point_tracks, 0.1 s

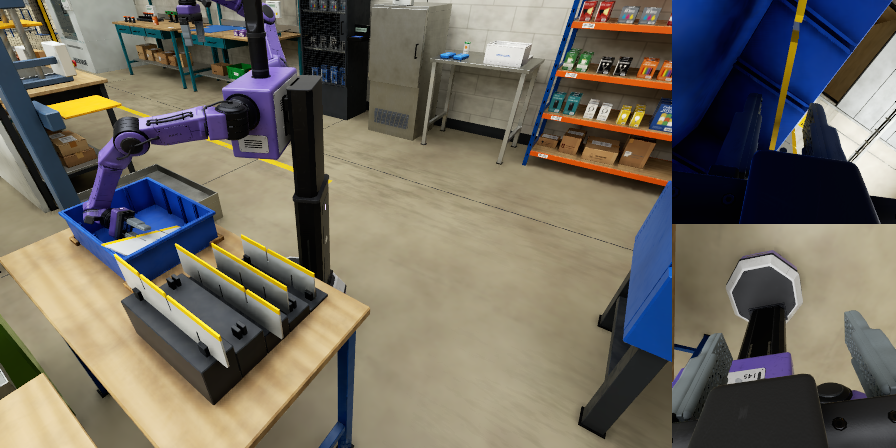R -560 -731 1427, 1 82 57, 16 -57 81, 94. L -618 34 1153, 90 36 -26, 29 -92 -28, 36. Base. Camera 763, -1 -82 -57
0: (187.2, 4.5, 1.358)
1: (187.4, 42.0, 1.381)
2: (201.1, 37.6, 1.473)
10: (115.5, 220.1, 1.184)
11: (144.2, 225.5, 1.145)
12: (141.9, 241.2, 1.161)
base: (0.000, 0.000, 0.000)

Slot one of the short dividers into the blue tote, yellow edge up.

0: (187.2, 4.4, 1.358)
1: (187.5, 41.9, 1.381)
2: (201.1, 37.5, 1.473)
10: (115.6, 219.8, 1.185)
11: (144.2, 225.3, 1.146)
12: (141.8, 241.1, 1.161)
